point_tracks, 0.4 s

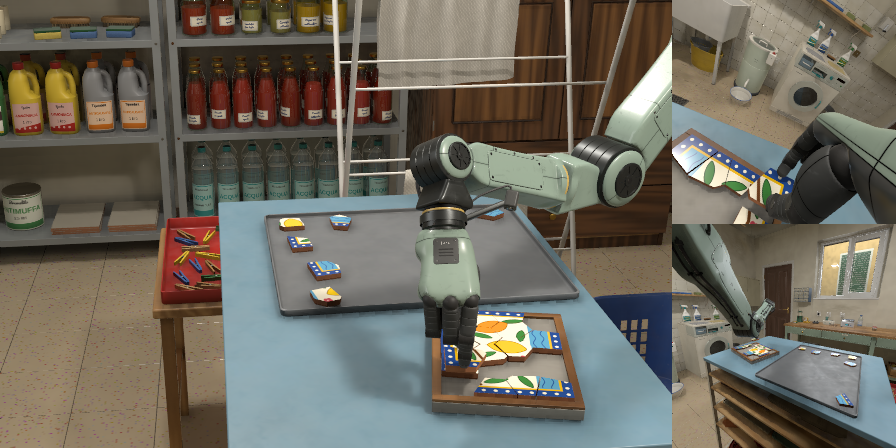R 175 171 1311, 9 92 38, -11 39 -92, 15, tips 20 31 149, 22 76 151, 8 54 76, -13 52 68. Base. Camera 758, 1 -92 -39
0: (458.2, 268.5, 1.266)
1: (461.1, 340.2, 1.327)
2: (461.5, 353.1, 1.295)
3: (0.020, 0.031, 0.149)
4: (0.022, 0.076, 0.151)
5: (0.008, 0.054, 0.076)
6: (-0.013, 0.052, 0.068)
base: (0.000, 0.000, 0.000)

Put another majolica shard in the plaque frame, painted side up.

0: (457.5, 280.8, 1.273)
1: (460.4, 354.3, 1.328)
2: (460.6, 361.8, 1.310)
3: (0.021, 0.050, 0.144)
4: (0.024, 0.058, 0.144)
